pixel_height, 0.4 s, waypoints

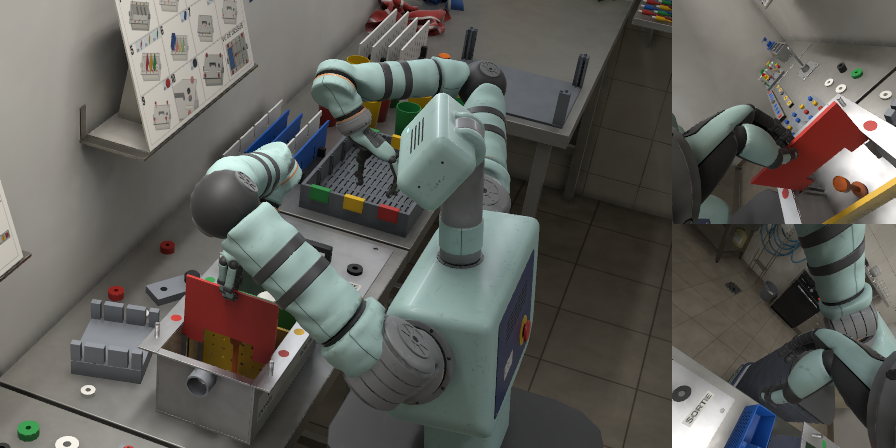R 180 1005 1767, 0 100 0, 90 0 -44, 48, tips 13 9 105, 20 70 106, 6 70 106. L -54 1032 1437, -2 100 -7, 33 7 94, 1, tips 13 -31 104, 20 -45 105, 6 -45 105. Base. Camera 1256, 6 53 85, 99 -11 0

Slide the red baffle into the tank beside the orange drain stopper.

R375184251500500500501t500500500i500500500m500500500 L231296213500500500499t501493498i499503499m499503499 B500500500
